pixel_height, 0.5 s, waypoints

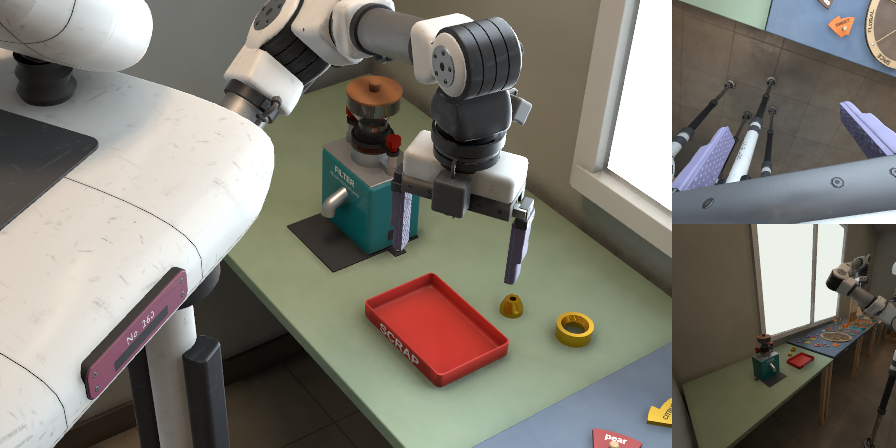R 133 713 887, 0 100 0, 90 0 -43, 110. Base. Camera 1212, 1 61 79, 100 -2 0

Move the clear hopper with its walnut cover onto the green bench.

R455251500500500500500 B544556439
